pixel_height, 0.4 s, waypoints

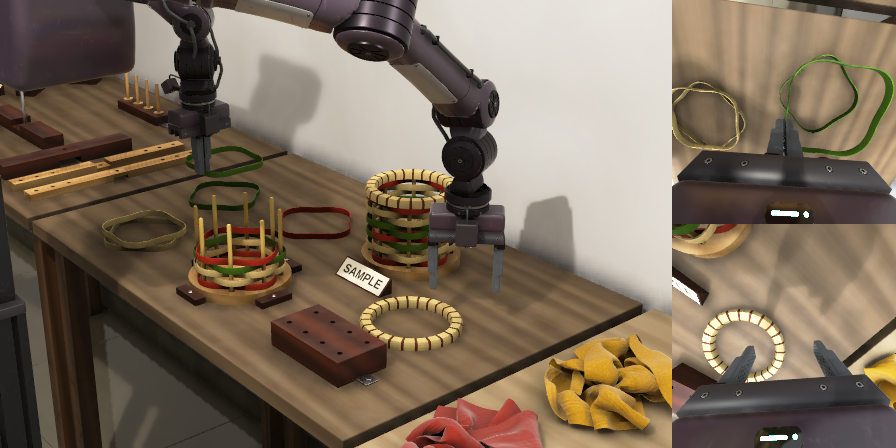R 193 751 1551, 0 100 0, 99 0 -12, 84. L -261 732 2019, 0 100 0, 77 0 64, 2. Base. Camera 821, 0 39 92, 100 1 0

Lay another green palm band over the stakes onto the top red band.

R464280070500500500500 L201136166500499500498 B500500500
